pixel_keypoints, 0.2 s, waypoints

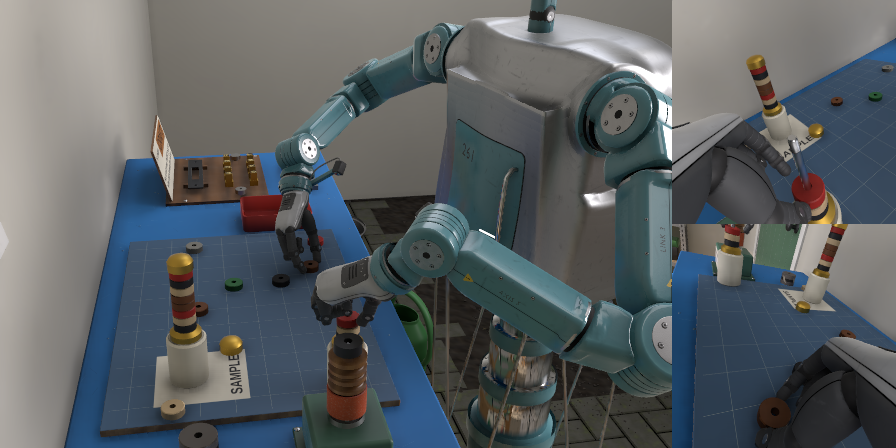R -52 73 1418, 34 92 19, -52 35 -78, 21, tips 15 21 125, 15 70 125, 7 44 74. L 12 130 1024, 0 64 77, 100 2 -1, 20, tips 15 -23 124, 15 -71 125, 6 -45 63. Base. Camera 696, 1 -91 -42

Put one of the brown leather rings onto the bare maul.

R450469499476552495469559504t500505500i500495500m499500500 L477572478499649480460648480t500510500i500493500m500502507
